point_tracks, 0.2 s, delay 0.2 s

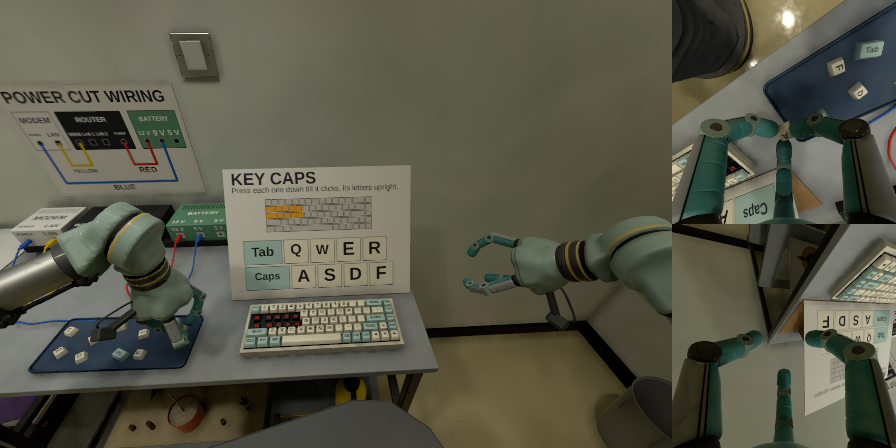R 284 93 548, -44 23 87, -84 -45 -31, 56, tips 0 -36 147, 31 18 147, -31 18 146. L -296 205 532, 0 80 60, -100 1 -2, 15, tips 0 16 132, 14 -8 133, -14 -8 133. Base. Camera 535, 0 -80 -60
0: (544.3, 263.3, 0.444)
1: (490.7, 277.1, 0.560)
2: (464.7, 262.1, 0.537)
3: (0.000, -0.036, 0.147)
4: (0.031, 0.018, 0.147)
5: (-0.031, 0.018, 0.146)
10: (157.7, 288.6, 0.460)
11: (172.3, 329.4, 0.532)
12: (190.9, 329.0, 0.533)
13: (0.000, 0.016, 0.132)
14: (0.014, -0.008, 0.133)
15: (-0.014, -0.008, 0.133)
base: (0.000, 0.000, 0.000)

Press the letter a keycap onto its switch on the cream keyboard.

0: (544.4, 263.4, 0.445)
1: (490.8, 277.1, 0.561)
2: (464.9, 262.2, 0.537)
10: (233.6, 274.7, 0.470)
11: (241.5, 316.8, 0.542)
12: (252.0, 316.4, 0.543)
13: (0.000, 0.015, 0.132)
14: (0.011, -0.007, 0.131)
15: (-0.011, -0.007, 0.131)
